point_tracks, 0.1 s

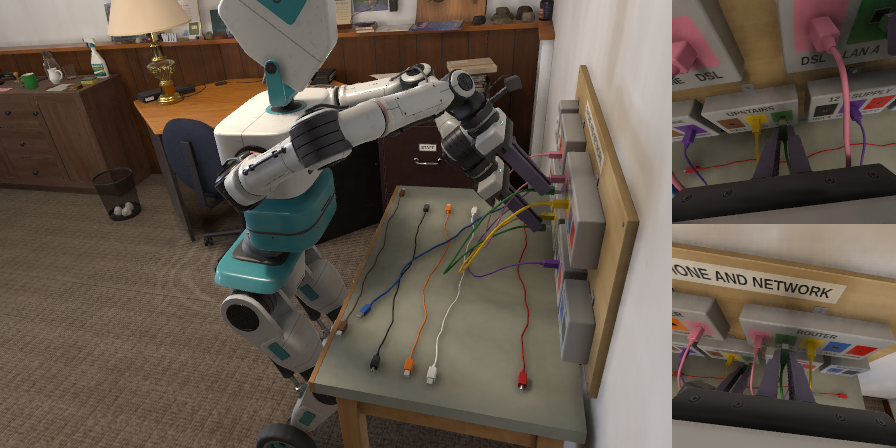R 406 -77 981, 72 68 17, -31 52 -79, 14. L 455 -3 1139, 72 67 18, -30 53 -79, 14. Base. Camera 769, -11 -85 -52
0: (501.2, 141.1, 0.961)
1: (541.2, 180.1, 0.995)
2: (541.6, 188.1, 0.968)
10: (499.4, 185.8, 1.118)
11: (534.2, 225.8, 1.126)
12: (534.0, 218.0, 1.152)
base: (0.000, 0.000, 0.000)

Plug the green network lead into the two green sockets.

0: (504.2, 141.0, 0.959)
1: (544.3, 181.8, 0.988)
2: (544.5, 186.5, 0.972)
10: (501.6, 186.1, 1.117)
11: (536.4, 224.5, 1.130)
12: (536.2, 219.9, 1.146)
